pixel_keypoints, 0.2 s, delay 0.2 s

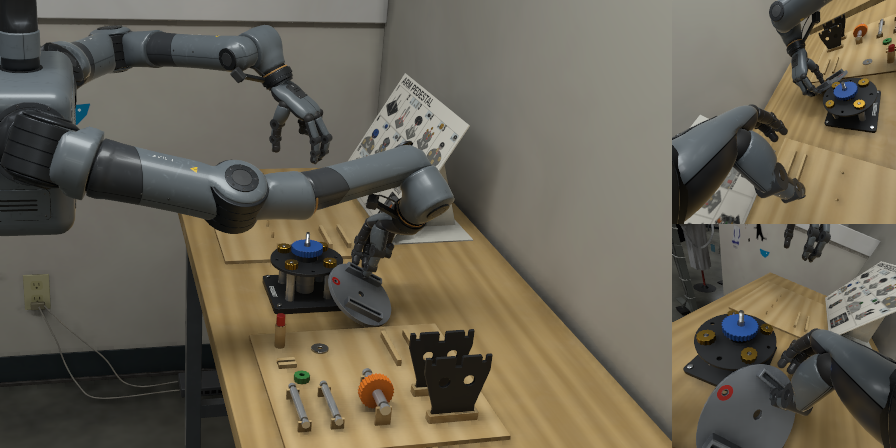R 52 77 1841, -36 89 30, -19 -38 90, 34, tips 17 24 123, 26 73 124, 6 74 124, -13 40 65. L -79 -148 2009, -7 92 39, -90 -23 38, 75, tips 17 -1 123, 28 -92 125, 6 -92 124, -13 -40 67. Base. Camera 1723, 6 -92 -39

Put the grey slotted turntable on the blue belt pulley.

R550480501529576499522555503t500493501i500503500m500502500r500500502 L463303500438381501482396500t500500500i500500500m500500500r500500500 B500500500
